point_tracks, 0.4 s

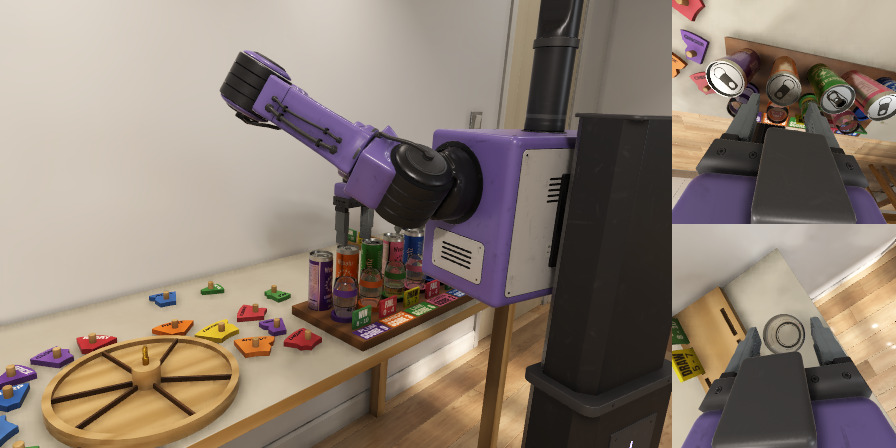R 247 14 1634, -23 64 73, 94 -5 34, 72. L 41 27 1093, -4 97 24, 72 -14 68, 66. Base. Camera 466, 4 -97 -25
0: (420.5, 203.4, 1.547)
1: (395.5, 227.7, 1.619)
2: (419.6, 226.4, 1.650)
10: (355.7, 182.6, 1.063)
11: (365.9, 232.0, 1.122)
12: (339.4, 237.9, 1.064)
base: (0.000, 0.000, 0.000)

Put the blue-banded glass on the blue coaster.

0: (420.5, 203.4, 1.547)
1: (397.3, 227.8, 1.621)
2: (418.0, 226.6, 1.648)
10: (355.7, 182.6, 1.063)
11: (365.9, 232.0, 1.122)
12: (339.5, 237.9, 1.064)
